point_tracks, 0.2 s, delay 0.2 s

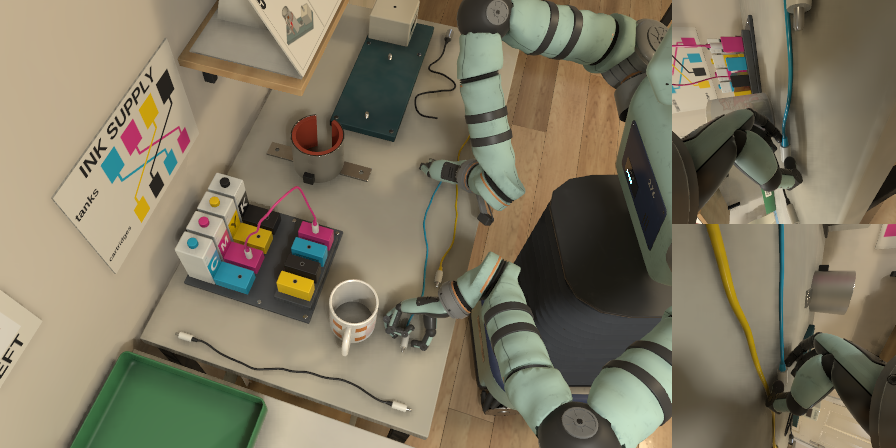R 227 -119 1153, 18 -23 96, -97 -22 13, 13, tips 13 21 90, 14 58 91, 5 36 62. L 118 212 961, -30 91 29, 90 37 -22, 14, tips 13 -21 90, 14 -58 91, 6 -37 62. Base. Camera 1739, 0 -50 -87
0: (442.5, 175.4, 1.038)
1: (449.7, 168.7, 1.150)
2: (434.3, 165.5, 1.155)
3: (0.013, 0.021, 0.090)
4: (0.014, 0.058, 0.091)
5: (0.005, 0.036, 0.062)
10: (425.3, 283.1, 0.926)
11: (410.5, 346.5, 0.957)
12: (392.9, 338.6, 0.964)
13: (0.013, -0.021, 0.090)
14: (0.014, -0.058, 0.091)
15: (0.006, -0.037, 0.062)
base: (0.000, 0.000, 0.000)

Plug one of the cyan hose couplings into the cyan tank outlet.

0: (441.9, 175.9, 1.040)
1: (447.5, 168.7, 1.153)
2: (435.8, 166.3, 1.156)
3: (0.014, 0.027, 0.090)
4: (0.015, 0.052, 0.091)
10: (424.9, 283.5, 0.929)
11: (408.2, 345.8, 0.960)
12: (394.9, 339.8, 0.966)
13: (0.014, -0.026, 0.090)
14: (0.014, -0.051, 0.091)
